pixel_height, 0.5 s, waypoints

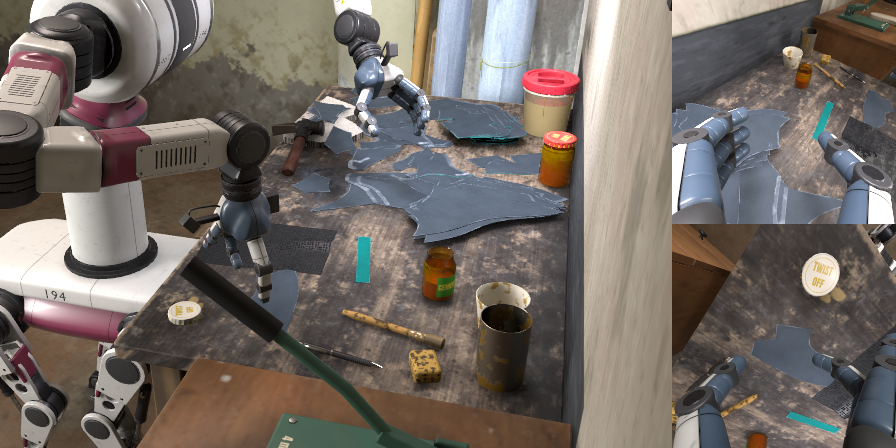R -133 688 1086, 1 100 3, -51 -2 86, 75, tips 0 -54 145, 23 103 129, 0 39 141, -23 102 129. L 122 585 1459, 33 57 -75, -92 0 -40, 79, tips 0 49 145, 23 -48 147, 0 -47 147, -23 -48 147. Camera 771, 0 48 88, 100 -1 0

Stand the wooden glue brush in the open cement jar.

R288274085504542500467t500519487i500500500m500484489r500500500 L396124186500500500501t500501500i500500500m500500500r500500500
